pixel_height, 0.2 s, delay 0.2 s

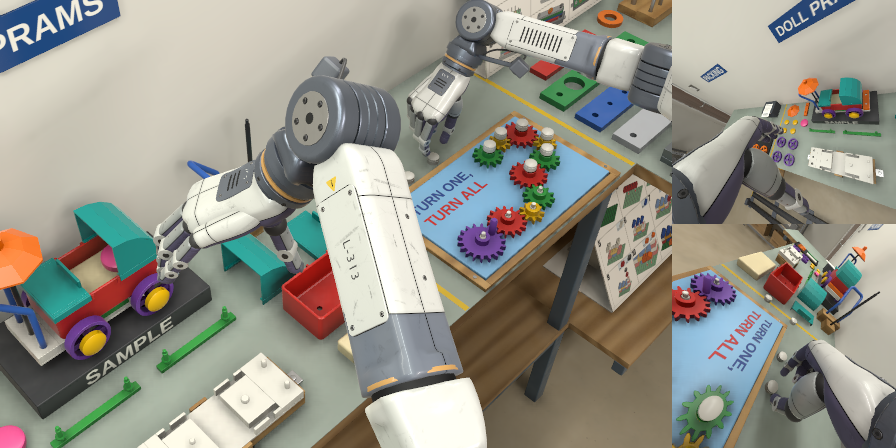R 188 1033 1154, 0 100 0, -73 0 -69, 18, tips 15 24 124, 15 70 125, 7 44 74, -10 40 66, -21 39 60. L -91 655 560, 0 100 0, 100 0 -9, 96, tips 15 12 123, 21 -106 124, 4 -106 125, -13 -107 122, -28 -104 102. Base. Camera 1074, 1 73 68, 100 -1 0

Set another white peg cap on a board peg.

R434150024499500501494t500504500i500496500m500500500r500500500l500500500 L233257420 B500500500
